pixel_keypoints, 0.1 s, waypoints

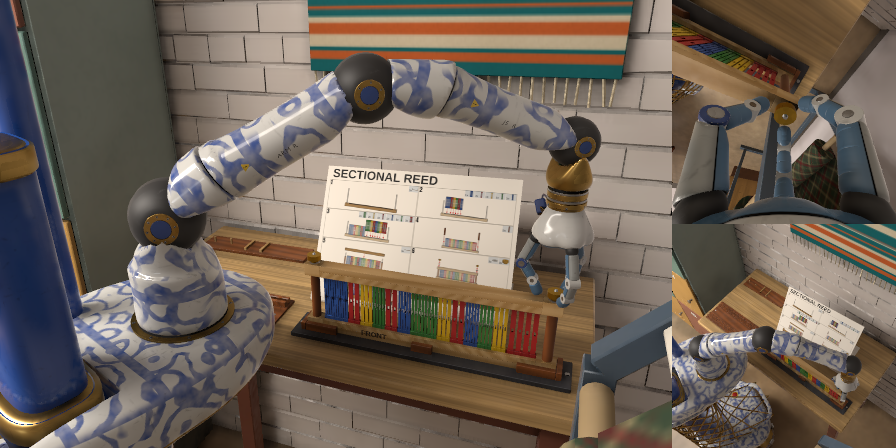R 362 109 964, 3 92 38, 90 14 -42, 39, tips 0 -27 146, 24 13 147, -24 14 147. Base. Camera 664, -3 -92 -39

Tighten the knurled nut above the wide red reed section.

R725498500696592500737602501t500501500i500500500m500500499 B500500500
